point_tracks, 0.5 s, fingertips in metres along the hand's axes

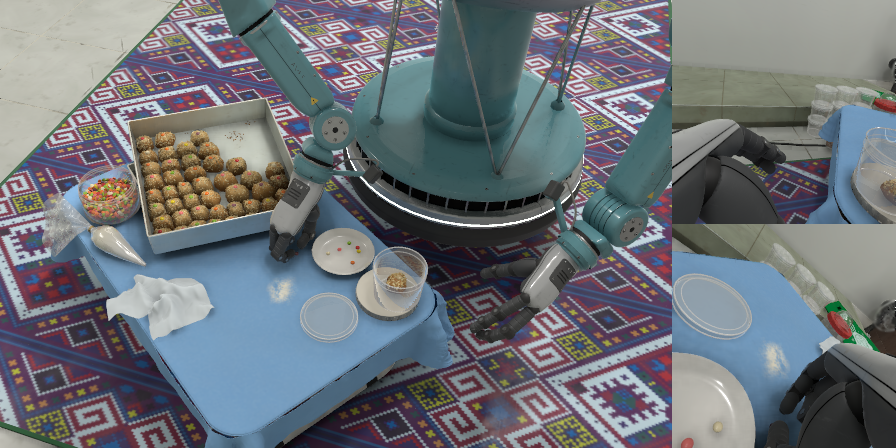R -68 46 1129, -4 69 73, -64 54 -54, 3, tips 18 34 107, 19 60 108, 6 44 74. L 223 114 1028, -74 31 60, 25 -70 67, 95, tips 15 8 124, 21 -102 125, 4 -102 126. Camera 851, 2 -70 -72
0: (293.1, 199.4, 1.042)
1: (298.3, 247.4, 1.135)
2: (289.1, 255.1, 1.123)
3 thumb: (0.018, 0.034, 0.107)
4 index: (0.019, 0.060, 0.108)
5 middle: (0.006, 0.044, 0.074)
10: (558.3, 277.7, 0.957)
11: (487.4, 270.5, 1.067)
12: (479.6, 329.8, 0.989)
13 thumb: (0.015, 0.008, 0.124)
14 index: (0.021, -0.102, 0.125)
15 middle: (0.004, -0.102, 0.126)

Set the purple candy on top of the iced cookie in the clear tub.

0: (293.7, 202.8, 1.049)
1: (298.8, 250.2, 1.142)
2: (289.7, 257.9, 1.130)
3 thumb: (0.018, 0.034, 0.106)
10: (558.3, 277.6, 0.957)
11: (487.4, 270.4, 1.067)
12: (479.6, 329.6, 0.989)
13 thumb: (0.015, 0.008, 0.125)
14 index: (0.022, -0.102, 0.126)
15 middle: (0.004, -0.101, 0.125)
